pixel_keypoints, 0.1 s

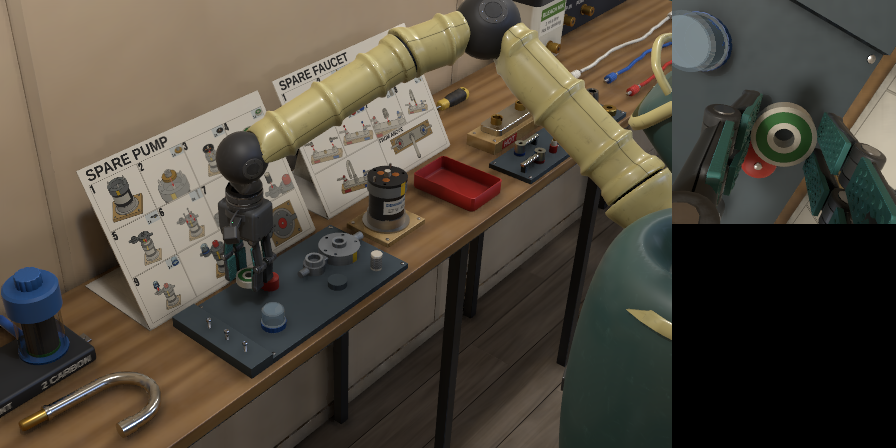R -154 83 1644, -1 83 56, -85 -30 43, 45. Camera 1910, 0 -83 -55

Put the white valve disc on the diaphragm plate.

R430455513446547513420532512
